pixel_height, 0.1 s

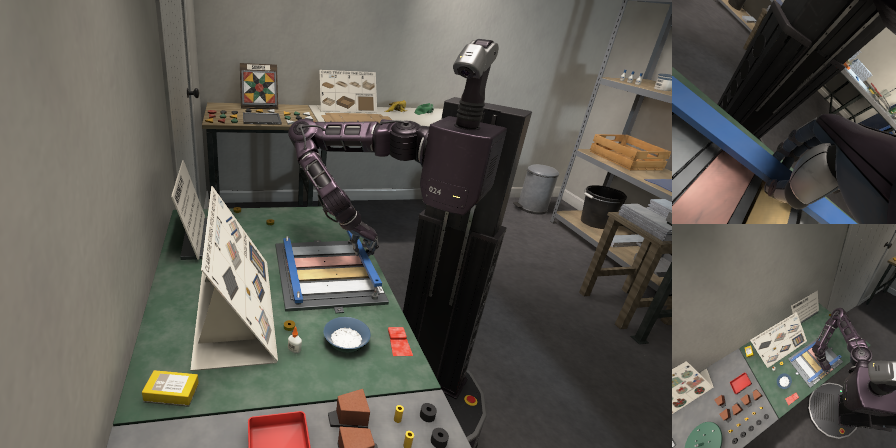R 132 695 1165, 0 100 0, 98 0 19, 17, tips 12 23 104, 20 53 106, 6 53 105, -9 36 47, -18 35 43. Base. Camera 765, 3 46 89, 100 -7 0

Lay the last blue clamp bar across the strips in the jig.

R362252067502500499485t502519494i498489496m499492497r500499500l500500500 B500500500
